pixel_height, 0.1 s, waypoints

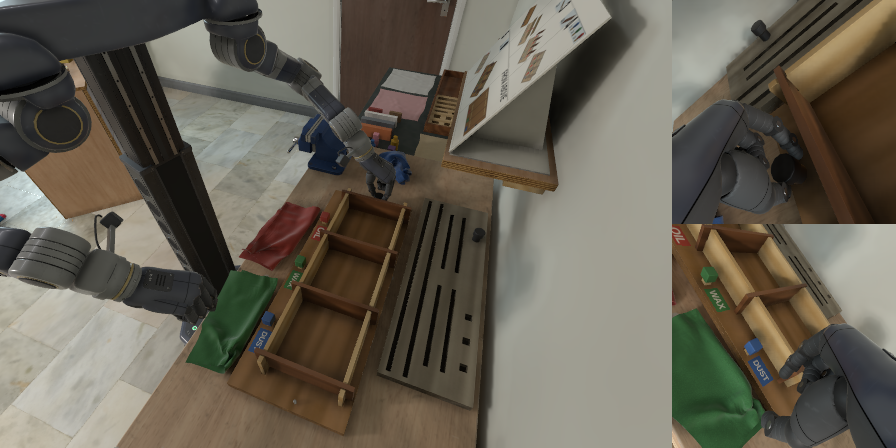R -252 558 297, 5 100 1, 98 -5 17, 22, tips 15 21 124, 15 73 126, 6 43 74, -10 41 66, -22 39 59. L 134 667 724, 1 100 -1, -94 1 34, 5, tips 2 -32 124, 29 -59 125, 7 -44 69, -9 -41 62, -22 -41 56. Base. Camera 720, 1 74 68, 100 -1 0

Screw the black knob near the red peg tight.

R195308162500499500501t500500500i500500500m500500500r500500500l500500500 L378196053500500499495t497498500i502500500m500500499r500499499l500500499 B500500500
